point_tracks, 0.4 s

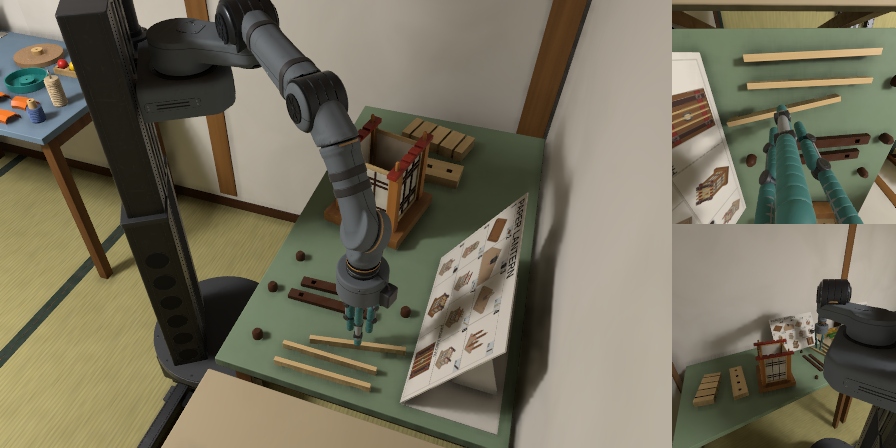R 49 225 1131, -1 73 69, -93 25 -27, 31. Base. Camera 999, 0 -73 -69
0: (360.4, 293.3, 1.049)
1: (369.1, 325.7, 1.138)
2: (347.1, 333.0, 1.124)
base: (0.000, 0.000, 0.000)

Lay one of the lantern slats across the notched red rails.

0: (359.3, 299.3, 1.061)
1: (368.1, 331.0, 1.151)
2: (346.2, 338.1, 1.137)
